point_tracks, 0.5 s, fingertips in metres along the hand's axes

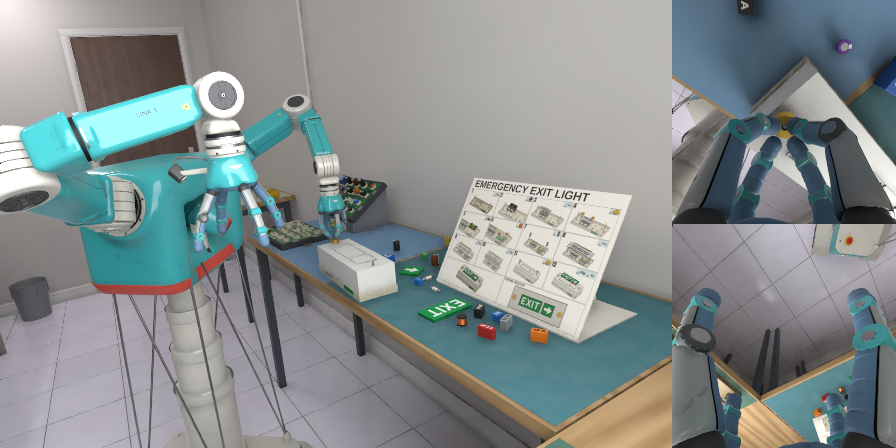R -154 14 725, 12 96 25, 77 -25 59, 126, tips 0 -73 123, 72 0 123, 0 72 123, -72 0 123. L -6 31 1395, 10 96 25, 91 -19 38, 11, tips 0 13 123, 13 0 123, 0 -12 123, -13 0 123. Base. Camera 486, -11 -96 -25
0: (226.9, 158.1, 0.695)
1: (197.3, 244.2, 0.682)
2: (278.0, 220.8, 0.768)
3 thumb: (0.000, -0.073, 0.123)
4 index: (0.072, 0.000, 0.123)
5 middle: (0.000, 0.072, 0.123)
6 ring: (-0.072, 0.000, 0.123)
10: (328.9, 195.3, 1.365)
11: (337.5, 231.9, 1.401)
12: (328.4, 233.9, 1.389)
13 thumb: (0.000, 0.013, 0.123)
14 index: (0.013, 0.000, 0.123)
15 middle: (0.000, -0.012, 0.123)
16 ring: (-0.013, 0.000, 0.123)
base: (0.000, 0.000, 0.000)

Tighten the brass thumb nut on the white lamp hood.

0: (226.8, 158.1, 0.695)
1: (197.2, 244.2, 0.682)
2: (277.9, 220.8, 0.768)
10: (329.1, 197.2, 1.367)
11: (334.2, 233.2, 1.412)
12: (332.4, 236.2, 1.382)
14 index: (0.014, 0.000, 0.124)
